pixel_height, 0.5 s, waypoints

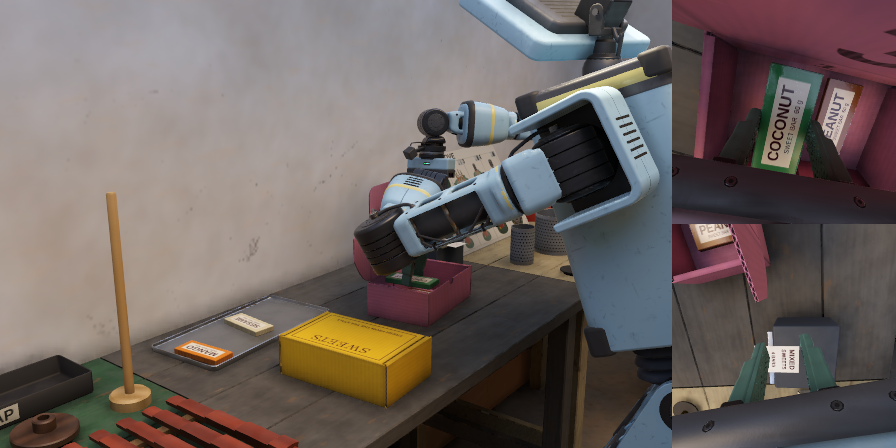R 228 391 1770, -5 99 -13, -84 3 54, 33. L 160 494 1514, -14 99 10, 54 0 84, 47. Base. Camera 572, 0 24 97, 100 2 0

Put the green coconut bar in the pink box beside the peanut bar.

R428205181 L411301018500501500511 B500500500
